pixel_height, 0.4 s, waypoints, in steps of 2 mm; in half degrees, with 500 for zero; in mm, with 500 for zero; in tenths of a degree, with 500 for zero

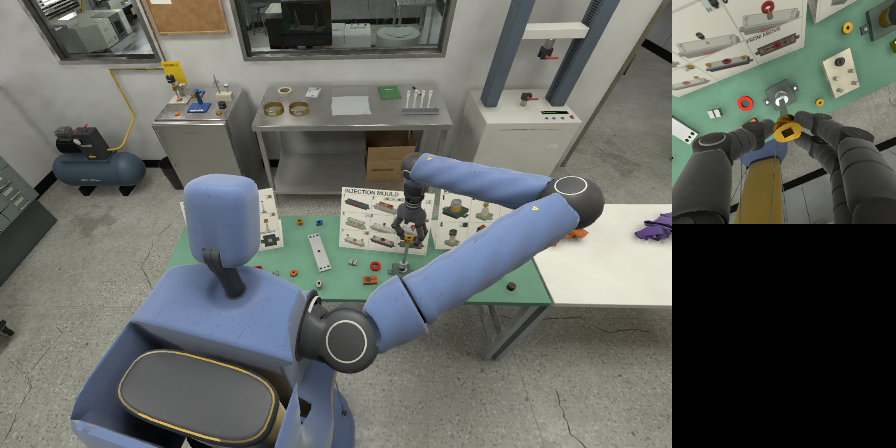R 256 982 798, 4 100 -5, 84 -6 -53, 24, tips 0 -23 176, 15 22 178, -15 24 178. Base. Camera 2012, -3 74 67, 100 3 0

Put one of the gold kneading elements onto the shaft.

R406240505500500500485t500506498i500496499m500493498 B500500501
